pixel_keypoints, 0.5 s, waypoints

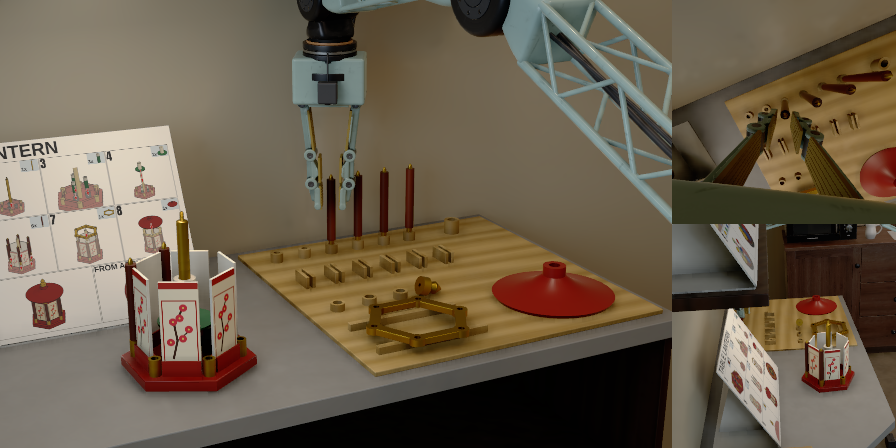R -9 -51 1918, 0 95 32, 100 2 -7, 28. Camera 675, 0 -95 -31

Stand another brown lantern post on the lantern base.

R493353503480455503508455503
